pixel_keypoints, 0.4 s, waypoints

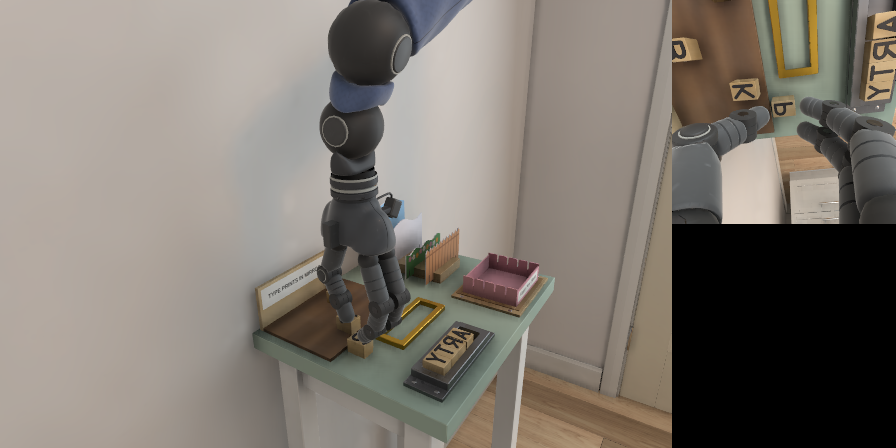R 33 129 657, 5 93 36, 65 24 -72, 31, tips 0 -28 177, 15 26 178, -15 26 178. Camera 409, -5 -93 -36

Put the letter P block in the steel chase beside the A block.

R518524502509635496535650510t500500500i500500500m500500500
